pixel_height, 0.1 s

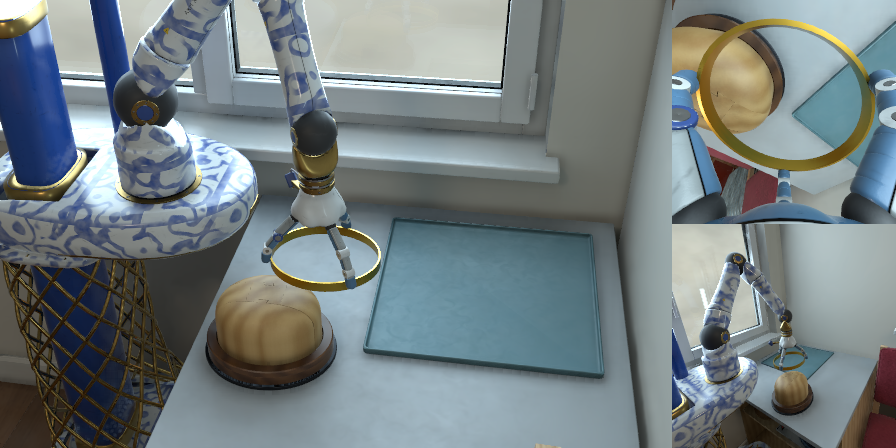R -49 946 1251, 1 100 1, 100 -1 4, 142, tips 0 -95 138, 83 48 137, -83 48 137. Base. Camera 1112, -1 57 82, 100 2 0

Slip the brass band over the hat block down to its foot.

R290263175501498501500t500513506i483490508m518490509 B500500500
